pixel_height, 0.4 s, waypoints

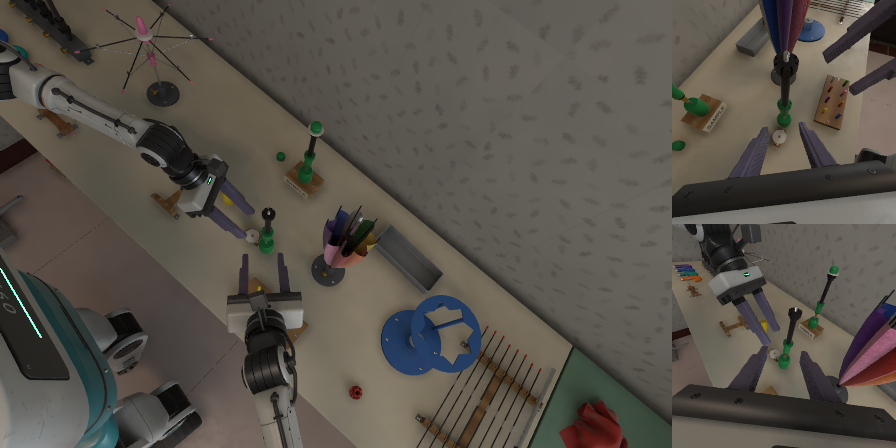R -6 753 232, -8 55 83, 100 0 10, 60. L -58 817 344, 56 81 -19, -19 -10 -98, 55. Base. Camera 935, 18 90 39, 98 -19 0

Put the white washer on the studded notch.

R262260182 L242226050509516489500
